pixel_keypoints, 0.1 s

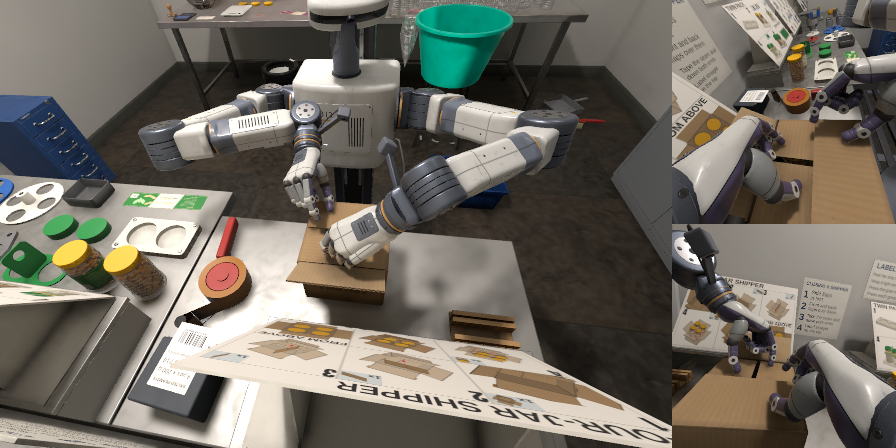R -25 -29 629, 38 91 16, -42 33 -85, 23, tips 17 23 123, 15 79 125, 6 43 74, -10 40 66, -22 39 60. L 19 41 586, -8 37 93, 93 -31 20, 39, tips 15 -10 124, 15 -84 125, 6 -44 75, -10 -40 66, -22 -39 60. Base. Camera 635, -5 -64 -76

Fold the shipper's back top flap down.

R465398503493474513481485496t496487501i500499500m500500500r500500500l500500500 L518498503524524503494539502t499500500i500498500m500500500r500500500l500500500 B500500500
